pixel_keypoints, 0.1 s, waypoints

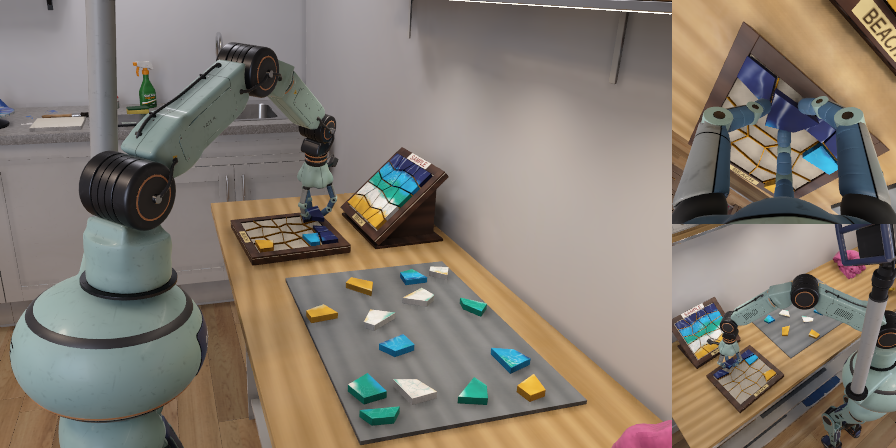R -62 -39 1730, -6 84 54, 45 51 -73, 37, tips 0 -25 146, 23 14 147, -24 14 146. Base. Camera 654, 1 -93 -36

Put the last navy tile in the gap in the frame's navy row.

R479427504473478500480489507t500506498i491496497m508496497 B500500500
